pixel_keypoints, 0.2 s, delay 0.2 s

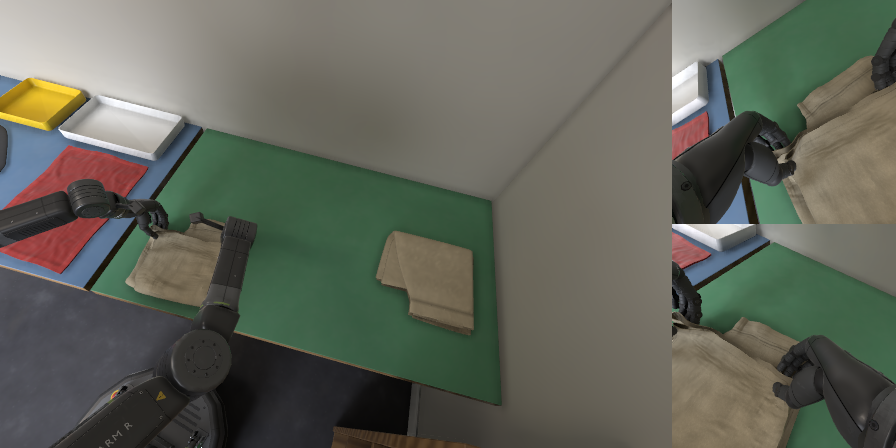R -327 63 915, -49 61 62, 6 -69 72, 16, tips 15 32 124, 21 65 125, 4 62 125, -13 62 122, -28 64 109. L -523 19 915, 3 74 67, -22 66 -72, 21, tips 15 -29 125, 21 -65 126, 4 -65 125, -13 -65 121, -28 -67 109. Base. Camera 885, 11 -53 -84

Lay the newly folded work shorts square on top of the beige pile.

R401492497386539494392519505t500491500i500505500m500508500r500508500l500508500 L305459497318516495329497504t500506500i500495500m500495500r500494500l500495500 B500500500
